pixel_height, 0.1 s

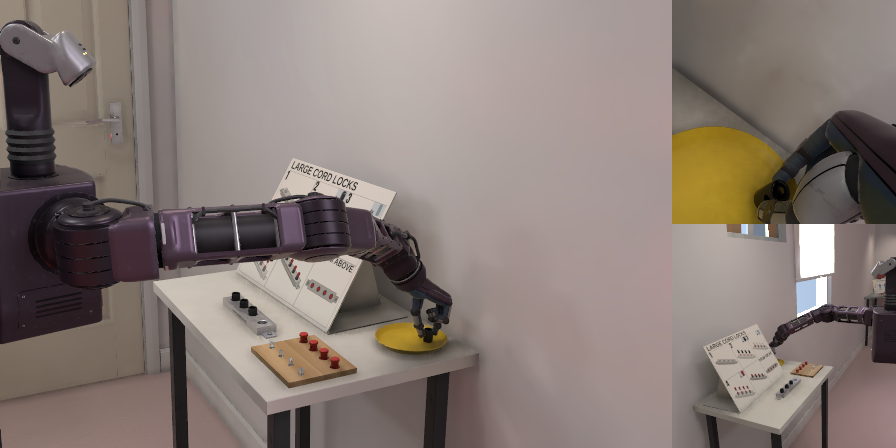R 184 556 1349, 0 100 0, 93 0 37, 6, tips 12 26 105, 13 52 106, 6 37 60, -8 34 53, -18 33 48. Base. Camera 583, 1 25 97, 100 -2 0

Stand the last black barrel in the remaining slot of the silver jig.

R426321044500496500494t500505499i501495499m500500498r500500499l500500499 B500500500
